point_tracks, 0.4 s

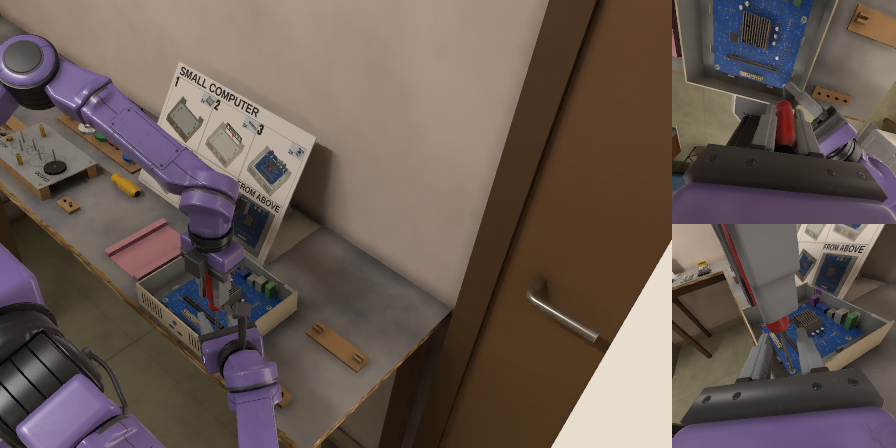R -212 167 1132, -42 -36 83, 91 -21 37, 36. L -207 117 1084, -9 75 66, 81 44 -39, 24. Base. Camera 974, 8 -75 -66
0: (234.8, 353.8, 1.032)
1: (199.3, 322.0, 1.121)
2: (230.3, 313.4, 1.142)
10: (210.5, 240.1, 1.005)
11: (222.5, 298.2, 1.075)
12: (203.6, 285.7, 1.092)
base: (0.000, 0.000, 0.000)

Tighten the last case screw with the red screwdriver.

0: (234.9, 353.7, 1.032)
1: (199.4, 321.9, 1.121)
2: (230.4, 313.3, 1.142)
10: (209.2, 240.4, 1.005)
11: (218.9, 297.0, 1.077)
12: (205.2, 288.0, 1.089)
